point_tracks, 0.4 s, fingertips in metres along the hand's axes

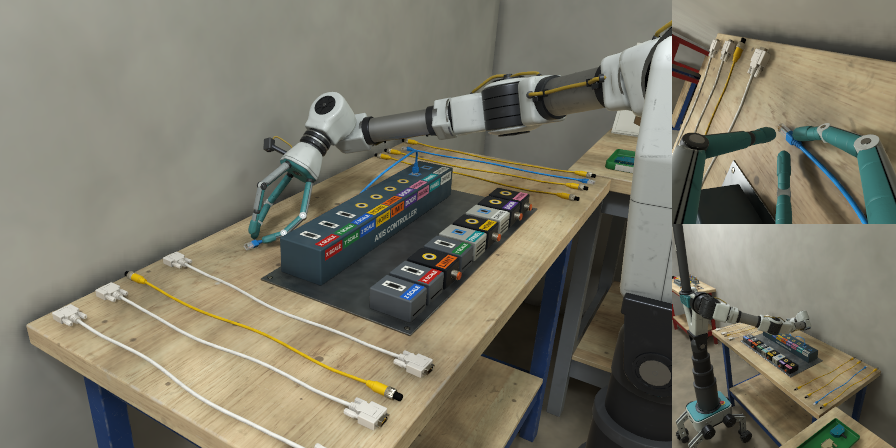R -151 18 1181, -50 83 -24, 44 48 76, 22, tips 0 -17 199, 15 9 200, -15 9 200. Base. Camera 532, 0 -91 -41
0: (289.3, 181.9, 1.210)
1: (251.9, 227.0, 1.166)
2: (263.4, 237.1, 1.197)
3 thumb: (0.000, -0.017, 0.199)
4 index: (0.015, 0.009, 0.200)
5 middle: (-0.015, 0.009, 0.200)
base: (0.000, 0.000, 0.000)

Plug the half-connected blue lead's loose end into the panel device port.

0: (285.1, 191.0, 1.209)
1: (247.8, 236.8, 1.165)
2: (259.5, 246.4, 1.197)
4 index: (0.015, 0.010, 0.200)
